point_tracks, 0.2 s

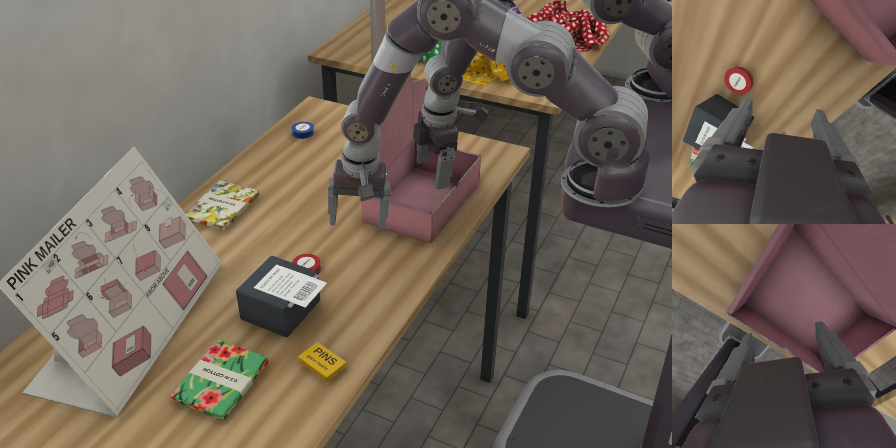R 204 -114 1721, -2 78 63, -32 -60 73, 86. L 43 -11 1593, -1 76 65, 100 7 -6, 86. Base. Camera 1076, -5 -80 -60
0: (437.4, 119.9, 1.646)
1: (442.5, 183.0, 1.683)
2: (421.8, 155.3, 1.760)
10: (359.0, 167.5, 1.515)
11: (384.1, 219.0, 1.590)
12: (329.9, 215.4, 1.596)
base: (0.000, 0.000, 0.000)

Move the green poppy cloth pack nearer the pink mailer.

0: (434.3, 135.6, 1.603)
1: (449.2, 198.7, 1.640)
2: (413.8, 174.1, 1.712)
10: (348.6, 179.7, 1.488)
11: (375.9, 237.8, 1.546)
12: (322.7, 223.6, 1.582)
